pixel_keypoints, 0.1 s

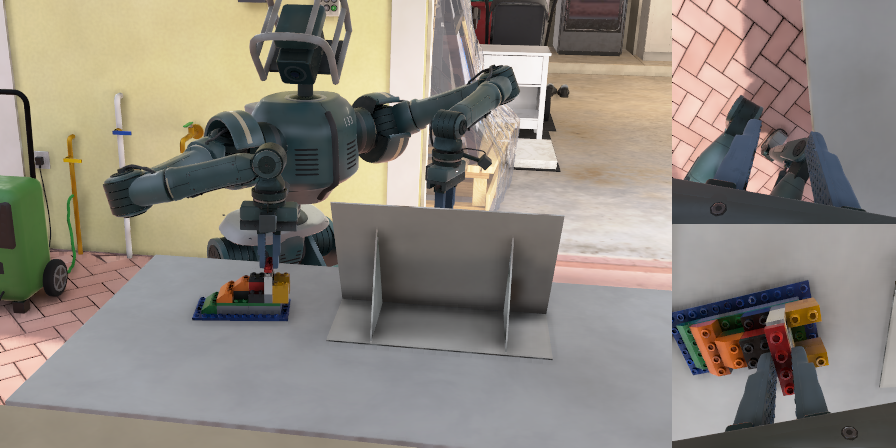R -134 75 1689, -3 95 32, 100 3 0, 15. L 245 -21 1911, -1 94 33, -51 28 -81, 40. Base. Camera 737, 1 -94 -33

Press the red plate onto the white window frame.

R434470501428555501437556501 L609409500 B500500500
